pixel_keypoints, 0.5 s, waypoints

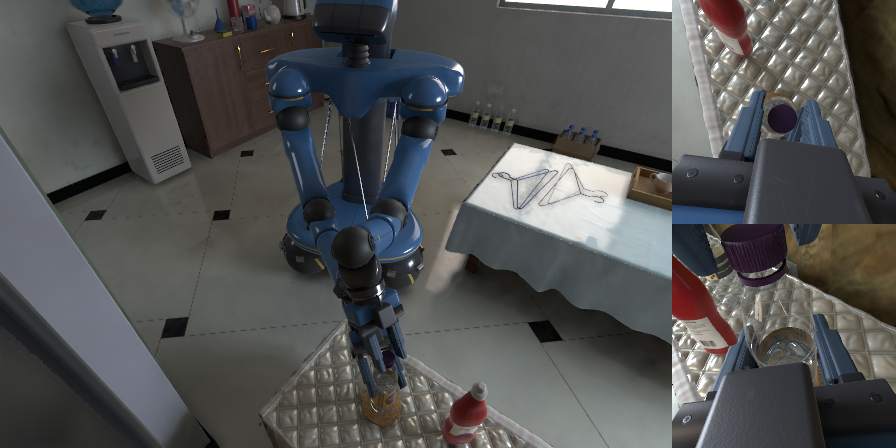R 104 332 702, 28 79 -54, -96 19 -21, 55. L 100 251 647, 32 94 14, -86 34 -39, 39. Camera 811, -2 -77 -64

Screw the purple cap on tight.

R530656500564733500534748501 L527617487545708500560684501
